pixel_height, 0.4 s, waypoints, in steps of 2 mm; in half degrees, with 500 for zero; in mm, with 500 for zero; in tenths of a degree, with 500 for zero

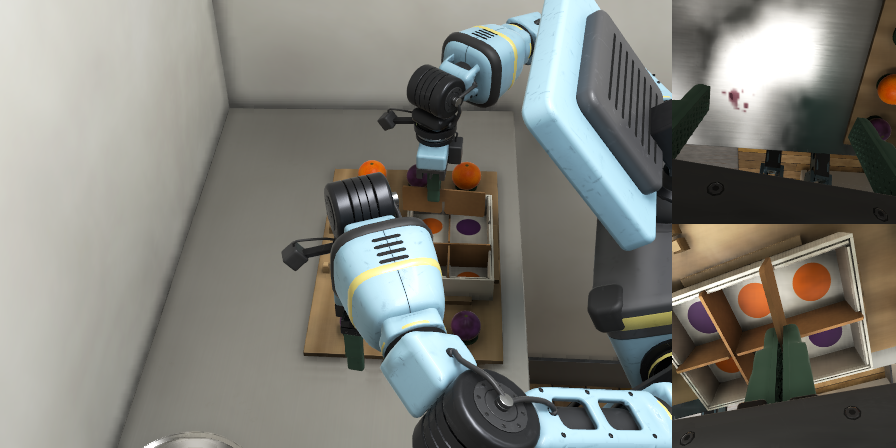R 107 1039 1242, -1 100 0, 20 0 98, 2. L -16 915 827, 0 100 0, 25 0 97, 110. Base. Camera 2074, -4 66 75, 100 6 0

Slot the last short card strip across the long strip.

R439191517499489499498 L365326579
